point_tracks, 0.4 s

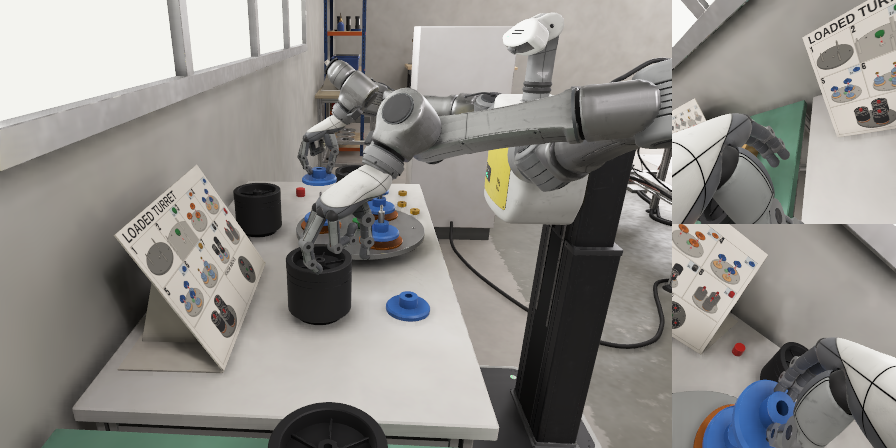R -46 -150 1314, 0 92 38, -100 -3 8, 32, tips 15 26 134, 25 74 135, 7 74 135, -11 47 60. L 6 51 759, 0 93 38, 87 -19 45, 71, tips 12 -8 134, 26 -94 135, 7 -94 136, -11 -44 71. Base. Camera 568, 0 -93 -38
0: (317.5, 123.6, 1.268)
1: (327.7, 168.1, 1.312)
2: (308.8, 167.7, 1.316)
3: (0.015, 0.026, 0.134)
4: (0.025, 0.074, 0.135)
5: (0.007, 0.074, 0.135)
6: (-0.011, 0.047, 0.060)
10: (338.6, 182.0, 0.714)
11: (362.9, 249.1, 0.779)
12: (312.8, 261.6, 0.738)
13: (0.012, -0.008, 0.134)
14: (0.026, -0.094, 0.135)
15: (0.007, -0.094, 0.136)
16: (-0.011, -0.044, 0.071)
base: (0.000, 0.000, 0.000)

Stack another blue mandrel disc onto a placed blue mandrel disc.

0: (318.4, 129.0, 1.265)
1: (325.8, 173.3, 1.310)
2: (312.4, 173.1, 1.312)
3: (0.018, 0.062, 0.120)
4: (0.023, 0.056, 0.130)
5: (0.006, 0.056, 0.128)
10: (338.5, 181.6, 0.714)
11: (362.9, 248.7, 0.780)
12: (312.6, 261.2, 0.739)
13: (0.011, -0.008, 0.134)
14: (0.026, -0.095, 0.135)
15: (0.007, -0.094, 0.135)
16: (-0.011, -0.044, 0.070)
